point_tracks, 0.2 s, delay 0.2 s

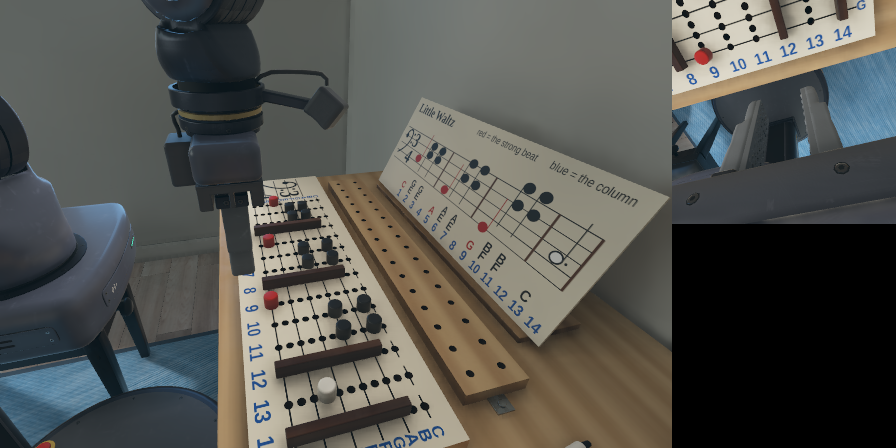R -92 25 342, -2 86 50, 27 49 -83, 30. Base. Camera 383, 1 -86 -50
0: (222.7, 124.9, 0.282)
1: (239.0, 235.6, 0.363)
2: (241.6, 263.9, 0.322)
base: (0.000, 0.000, 0.000)

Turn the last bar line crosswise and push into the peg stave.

done
